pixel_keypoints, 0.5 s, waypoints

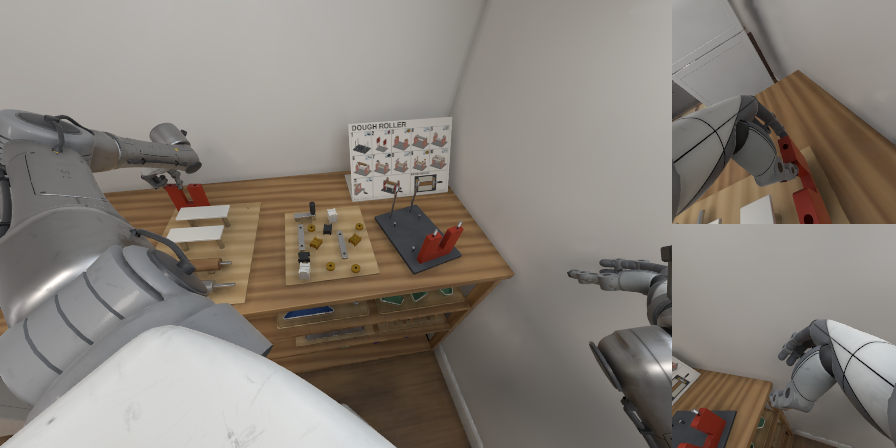R 467 85 443, -11 -3 99, 99 -11 11, 50, tips 13 18 134, 25 84 135, 6 84 136, -11 84 132. L -590 -135 878, -2 54 84, 100 -7 7, 24, tips 14 -21 134, 20 -75 136, 7 -47 72, -11 -44 64. Base. Head 36 47. Camera 690, 0 -68 -73

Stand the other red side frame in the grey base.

R858601496741573498772566496t500500500i500500500m500500500r500500500 L315377436342421442333420446t504467490i501530489m500499496r500498497 B500500500 E499500
